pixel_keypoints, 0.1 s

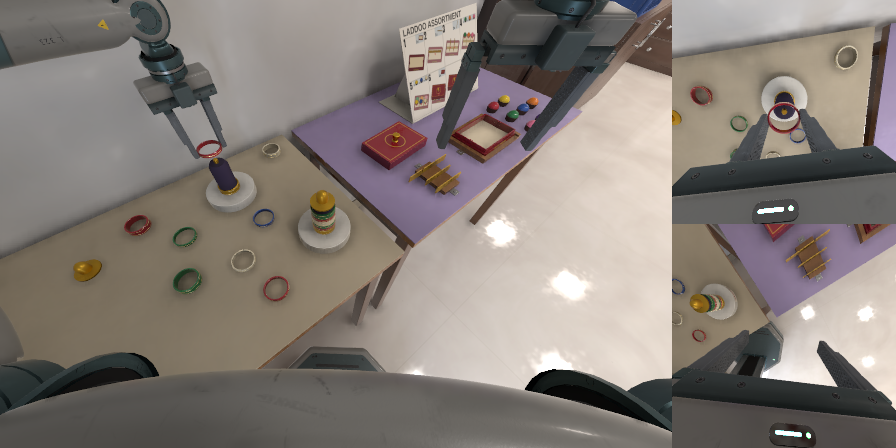R 242 -136 397, 0 56 83, 100 3 -2, 128. L -313 -190 604, 0 56 83, 78 -51 35, 58. Base. Camera 571, 0 -56 -83

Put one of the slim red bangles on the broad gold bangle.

R698248498602371499695374499 L349315509386378504361394512
